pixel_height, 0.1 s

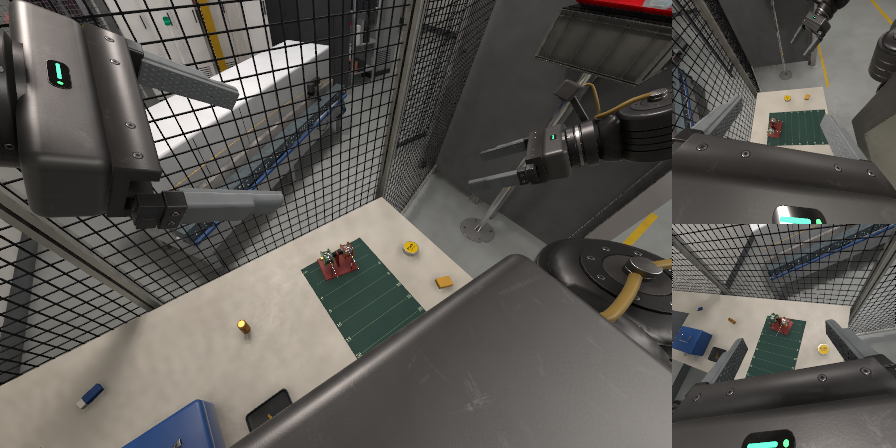R 284 297 387, -68 63 37, 53 7 85, 110. L -82 121 192, 65 53 54, 42 34 -84, 110. Camera 769, 0 77 64, 100 0 0

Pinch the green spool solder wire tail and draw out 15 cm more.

R487160491 L235123667
